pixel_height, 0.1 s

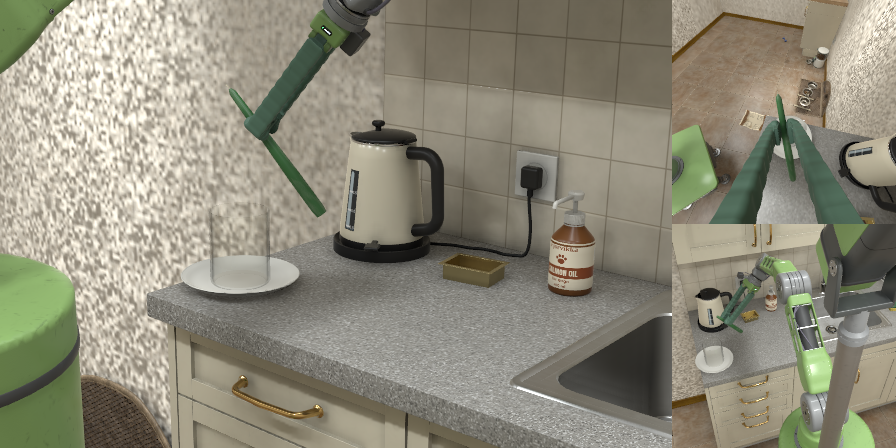R -107 299 1622, -54 76 36, 39 -16 91, 11. Camera 593, 0 27 96, 100 -1 0

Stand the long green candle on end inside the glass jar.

R246106310502512515489
